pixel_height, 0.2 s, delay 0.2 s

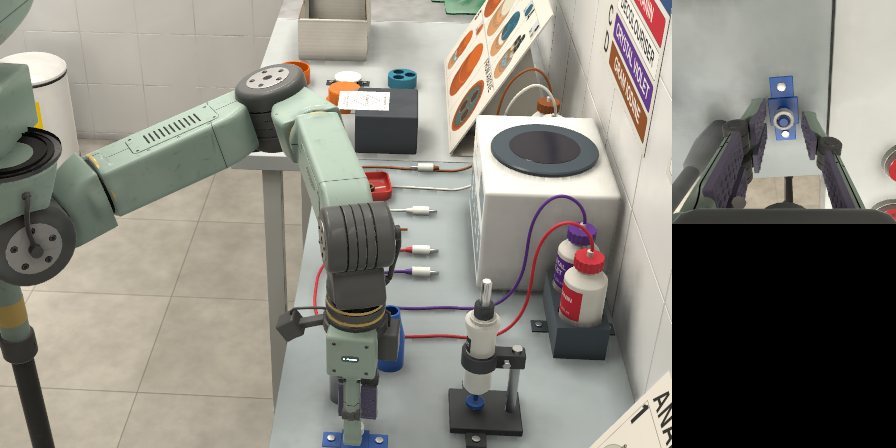R 20 786 834, 0 100 0, -15 0 -99, 34. Base. Camera 824, 0 53 85, 100 0 0

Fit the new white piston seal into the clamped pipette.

R354418035500500500478 B500500500
